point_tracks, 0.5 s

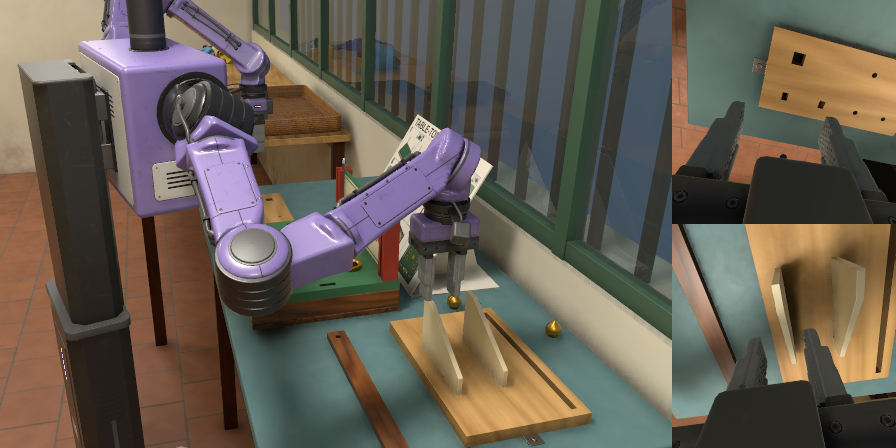R 162 101 1061, -1 92 38, 96 -10 25, 36. L -207 -207 1753, 0 92 38, 32 36 -88, 69. Base. Camera 653, 0 -92 -38
0: (444.1, 216.3, 1.015)
1: (422.1, 289.7, 1.054)
2: (455.2, 285.4, 1.068)
10: (252.5, 96.4, 1.707)
11: (258.4, 147.2, 1.714)
12: (250.9, 138.3, 1.792)
base: (0.000, 0.000, 0.000)

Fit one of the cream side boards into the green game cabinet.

0: (443.3, 238.9, 1.027)
1: (421.7, 310.7, 1.066)
2: (454.5, 306.2, 1.080)
10: (252.6, 96.4, 1.707)
11: (258.5, 147.2, 1.714)
12: (251.0, 138.3, 1.792)
